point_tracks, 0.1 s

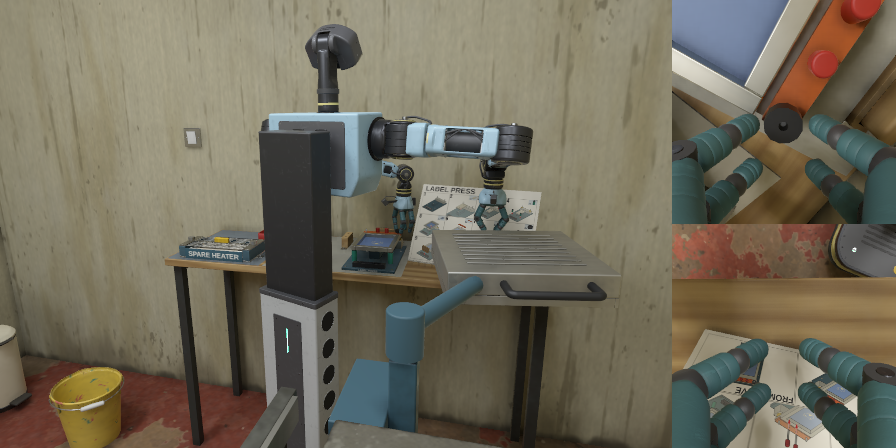R 498 16 1516, 1 97 25, -96 -5 27, 21, tips 19 -18 131, 19 18 131, -19 18 131, -19 -18 131. L 266 18 1866, 1 97 25, -25 -23 94, 33, tips 19 25 131, 19 -25 131, -19 -24 131, -19 24 131. Base. Camera 1426, -2 -97 -25
0: (491.9, 191.2, 1.487)
1: (496.0, 228.2, 1.511)
2: (482.8, 227.5, 1.522)
3: (0.019, -0.018, 0.131)
4: (0.019, 0.018, 0.131)
5: (-0.019, 0.018, 0.131)
6: (-0.019, -0.018, 0.131)
10: (402.6, 197.9, 1.836)
11: (399.4, 225.9, 1.891)
12: (404.6, 229.2, 1.841)
13: (0.019, 0.025, 0.131)
14: (0.019, -0.025, 0.131)
15: (-0.019, -0.024, 0.131)
16: (-0.019, 0.024, 0.131)
base: (0.000, 0.000, 0.000)

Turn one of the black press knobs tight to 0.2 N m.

0: (491.8, 191.1, 1.487)
1: (495.9, 228.1, 1.511)
2: (482.8, 227.4, 1.522)
3: (0.018, -0.018, 0.131)
6: (-0.019, -0.017, 0.131)
10: (400.6, 197.3, 1.846)
11: (394.3, 225.9, 1.892)
12: (405.7, 227.9, 1.859)
